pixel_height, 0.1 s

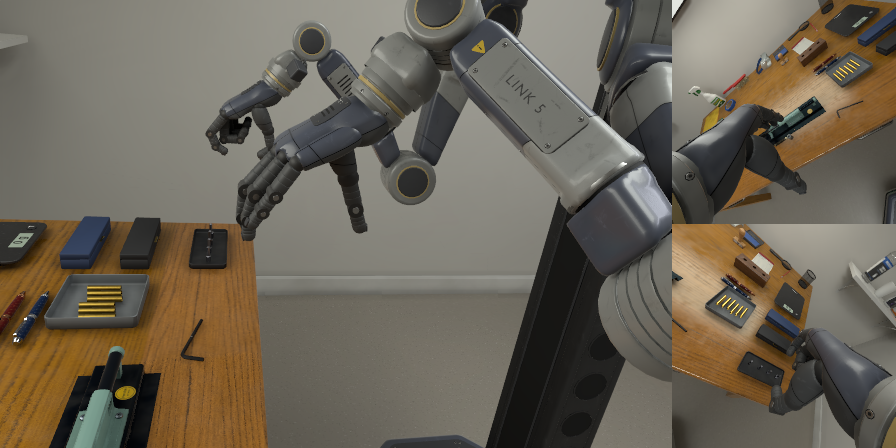R -144 273 898, 1 100 0, -99 1 -12, 34, tips 16 13 114, 16 79 110, 6 44 75, -10 40 66, -21 39 60. L -11 215 495, 0 100 0, 98 0 18, 96, tips 15 12 123, 21 -106 124, 4 -106 125, -13 -107 122, -28 -104 102. Camera 486, 4 40 92, 99 -10 0

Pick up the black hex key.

R233177186500504501487t501511492i501490497m500500500r500501500l500500500 L305221271500500500500
